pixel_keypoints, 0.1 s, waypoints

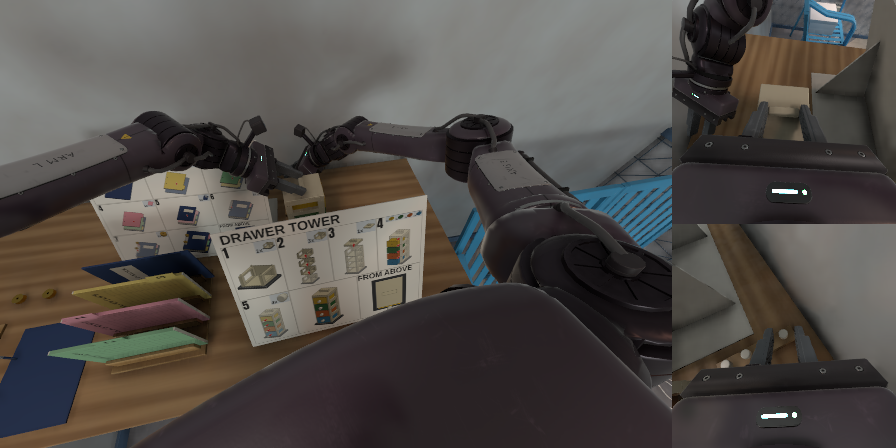R -147 -167 811, -72 22 66, 25 -80 54, 28. L -89 -99 598, 75 22 63, 22 81 -55, 43. Base. Camera 649, 0 -56 -83

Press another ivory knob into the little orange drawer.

R478400500451428500456414500 L414412505464451510460427501 B500500500
